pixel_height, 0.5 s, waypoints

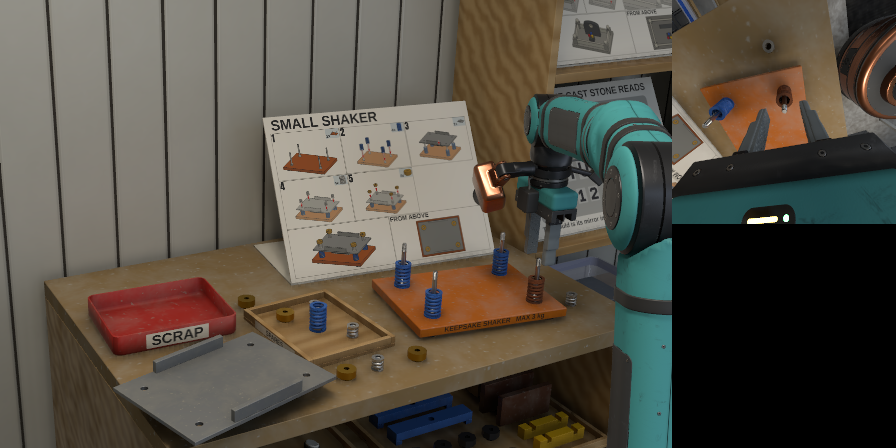R 360 650 1576, 0 100 0, 37 0 -93, 43. Camera 762, 1 36 93, 100 -3 0

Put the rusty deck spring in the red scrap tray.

R535278062
